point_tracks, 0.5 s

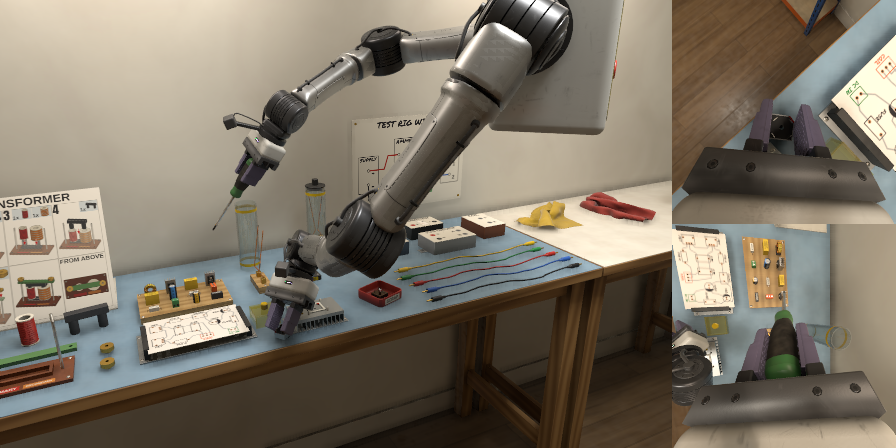R -205 -113 1186, -56 78 29, -47 -58 67, 29. L -116 211 1068, -31 90 -32, -88 -14 45, 28. Base. Camera 1398, -2 -95 -32
0: (273.4, 130.8, 1.151)
1: (250.0, 179.5, 1.169)
2: (242.5, 168.6, 1.202)
10: (298.2, 271.2, 1.107)
11: (269.7, 322.0, 1.079)
12: (288.9, 327.3, 1.057)
base: (0.000, 0.000, 0.000)

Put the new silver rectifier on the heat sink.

0: (273.2, 130.6, 1.151)
1: (247.5, 176.0, 1.179)
2: (244.4, 171.6, 1.192)
10: (303.5, 245.6, 1.074)
11: (283.4, 298.9, 1.081)
12: (287.9, 301.7, 1.064)
base: (0.000, 0.000, 0.001)
